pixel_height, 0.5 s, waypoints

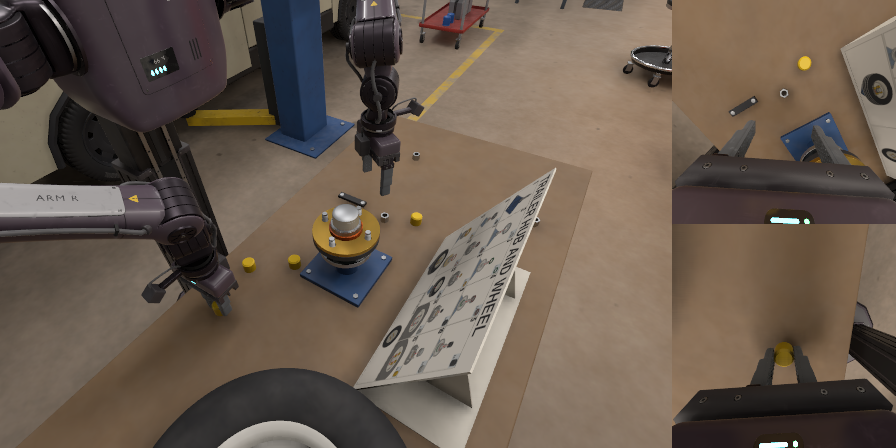R -256 632 411, 1 100 1, -85 0 53, 26. L 69 518 658, 0 100 0, 36 0 -93, 80. Base. Camera 664, -3 71 71, 100 4 0

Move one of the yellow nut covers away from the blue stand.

R219304032500500500490 L375177146500500500501 B500500500
